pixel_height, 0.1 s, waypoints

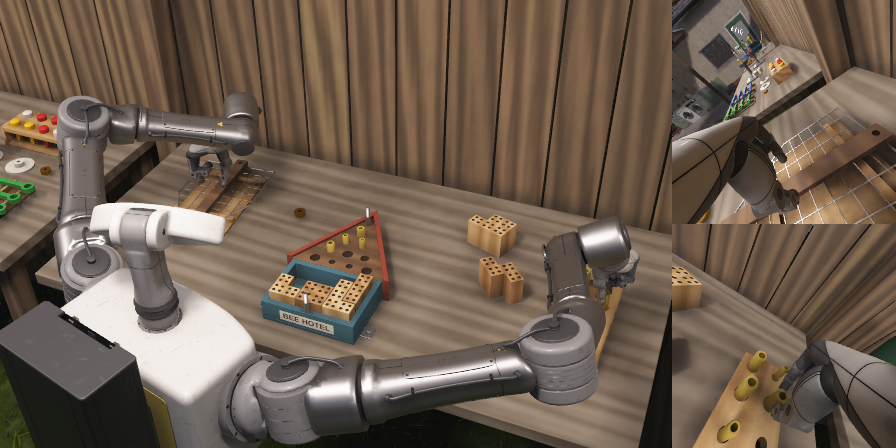R 479 1120 1247, 0 100 0, 61 0 79, 7, tips 16 34 134, 17 68 135, 7 47 80, -11 43 71. L -348 1117 1697, 0 100 0, 95 0 -32, 25, tips 14 -22 134, 17 -79 136, 6 -47 80, -11 -44 71. Base. Camera 1188, -3 60 80, 100 4 0

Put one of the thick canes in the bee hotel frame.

R605292068500500500493t504534485i506468485m500500496r500500496 L211178071499500500501t500500501i500500500m500500500r500500500 B500500500
